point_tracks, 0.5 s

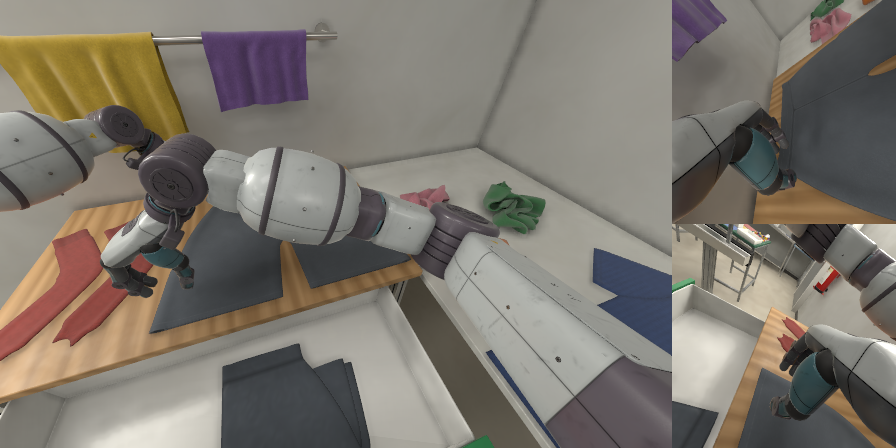R -326 114 459, -1 74 67, -99 10 -12, 49, tips 22 22 153, 30 91 155, 6 92 155. L -404 -108 744, -8 64 76, -78 44 -45, 40, tips 22 -28 153, 30 -88 154, 6 -89 155. Base. Head 0 42. Camera 673, 0 -74 -67
0: (128.2, 239.1, 0.379)
1: (183.3, 280.5, 0.464)
2: (144.4, 285.3, 0.455)
3: (0.022, 0.022, 0.153)
4: (0.030, 0.091, 0.155)
5: (0.006, 0.092, 0.155)
10: (189.6, 154.6, 0.652)
11: (194.2, 191.6, 0.730)
12: (214.1, 184.4, 0.757)
13: (0.022, -0.028, 0.153)
14: (0.030, -0.088, 0.154)
15: (0.006, -0.089, 0.155)
base: (0.000, 0.000, 0.000)
head: (0.000, 0.734)

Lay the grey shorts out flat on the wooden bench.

0: (120.3, 250.4, 0.389)
1: (172.7, 288.3, 0.475)
2: (140.3, 294.1, 0.465)
3: (0.022, 0.028, 0.153)
4: (0.030, 0.087, 0.154)
5: (0.006, 0.089, 0.155)
10: (197.4, 156.5, 0.681)
11: (200.1, 191.6, 0.758)
12: (219.4, 185.4, 0.785)
14: (0.030, -0.087, 0.154)
15: (0.005, -0.088, 0.154)
